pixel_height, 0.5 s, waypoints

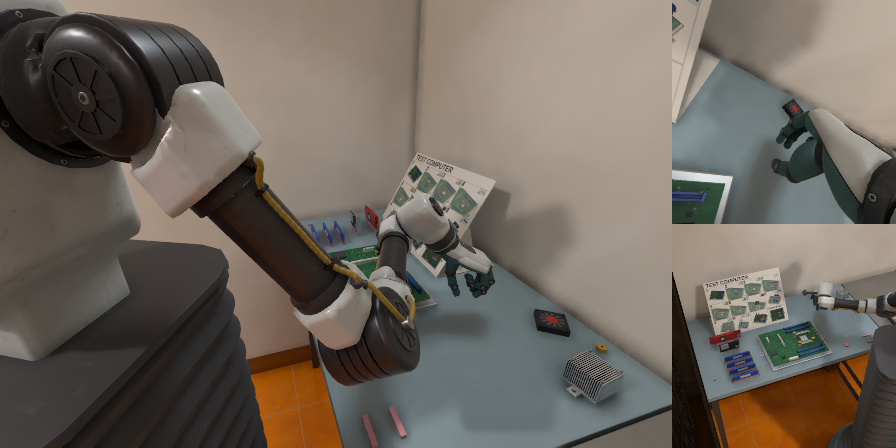R 267 432 573, 4 100 0, 100 -4 -4, 24, tips 15 28 125, 24 66 125, 6 66 125, -10 40 66, -22 39 60. Base. Camera 510, -2 41 91, 100 6 0

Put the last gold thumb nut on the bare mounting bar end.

R465289078t500500500i500500501m500500500r500500500l501500499 B459444531
